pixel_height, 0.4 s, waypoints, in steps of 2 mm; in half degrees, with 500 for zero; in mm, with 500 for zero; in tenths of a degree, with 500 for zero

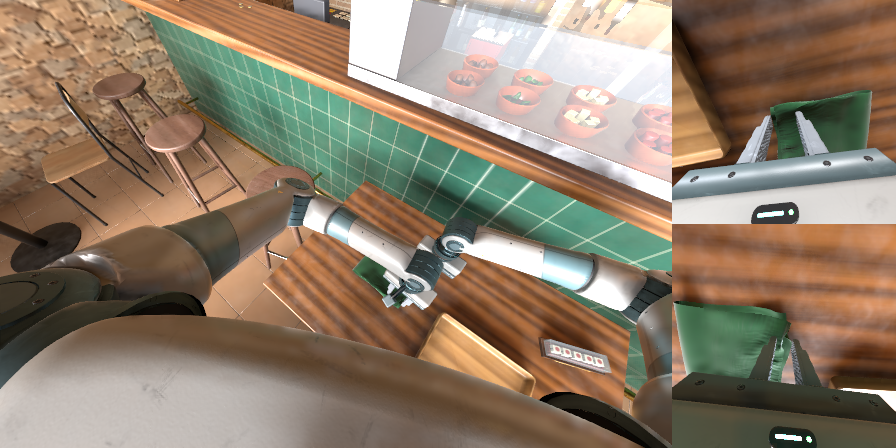R 294 743 263, -3 100 -3, 72 0 -70, 28. L 195 724 185, 3 100 4, -72 0 70, 44. Base. Camera 1543, 0 85 53, 100 0 0

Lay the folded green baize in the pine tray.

R430277409500500500520 L410302425500500500504 B500500500
